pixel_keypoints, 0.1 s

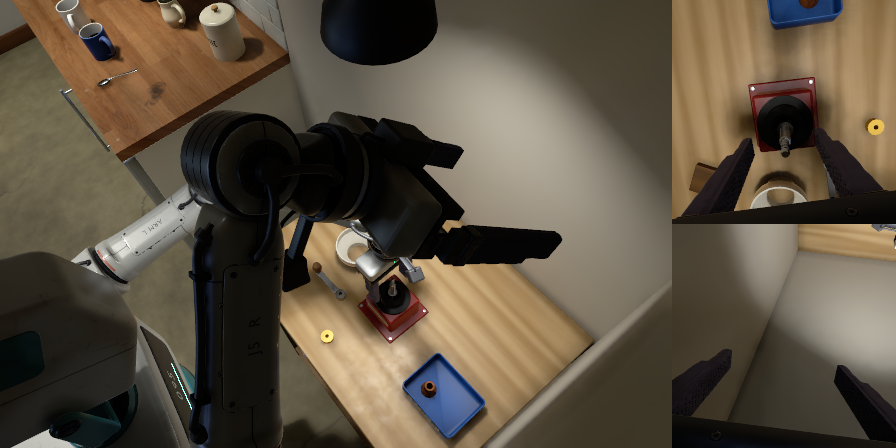R 147 -26 458, 80 5 60, -44 -64 64, 128. L 115 128 1042, 11 51 85, -77 59 -25, 75. Base. Camera 1092, -10 -51 -85

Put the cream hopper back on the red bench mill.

R561438500 L540527522519593515565538524 B500500500
